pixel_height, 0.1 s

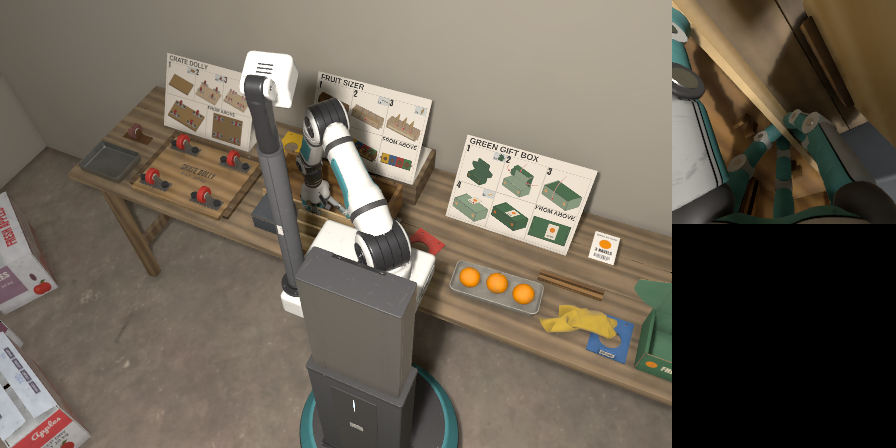R -168 1620 1358, 4 100 4, -89 2 45, 86, tips 0 -118 127, 10 -2 147, 11 13 149, -11 14 149, -9 -2 147. Base. Camera 1653, -5 78 62, 100 7 0

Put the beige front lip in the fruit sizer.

R318208033500500500482t500500500i489502494m492492496r508491496l511502494 B500500500
